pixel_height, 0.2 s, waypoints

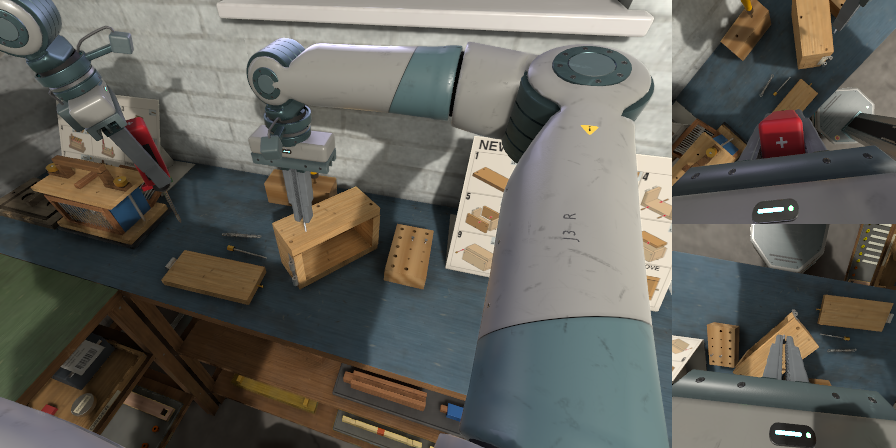R -79 427 460, 1 100 0, -95 1 30, 6. L -333 341 489, 20 97 12, 54 -1 -84, 42. Base. Camera 636, -3 70 71, 100 4 0

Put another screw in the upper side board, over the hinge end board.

R286219199500500501494 L157171296500500500490 B500500500
